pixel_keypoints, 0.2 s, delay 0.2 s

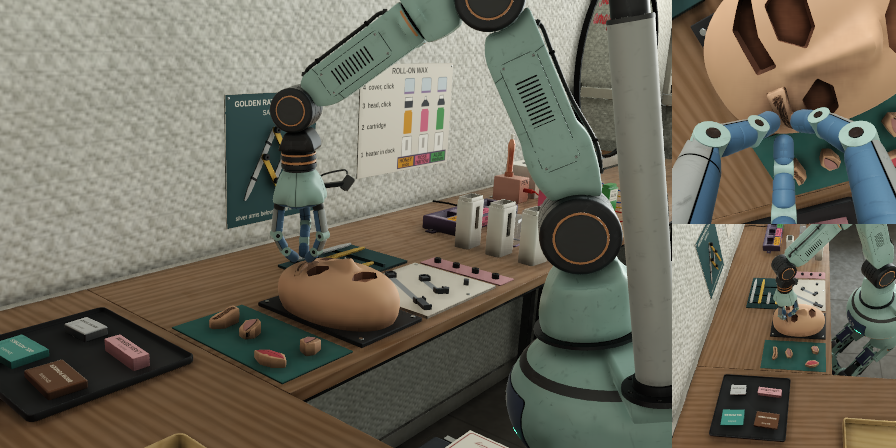R -59 50 1222, 2 96 29, -11 29 -95, 12, tips 0 -12 147, 13 8 147, -13 7 147. Camera 466, 3 -97 -26

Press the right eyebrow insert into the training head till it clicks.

R467451506466548498465553508t500508500i494497500m507496500
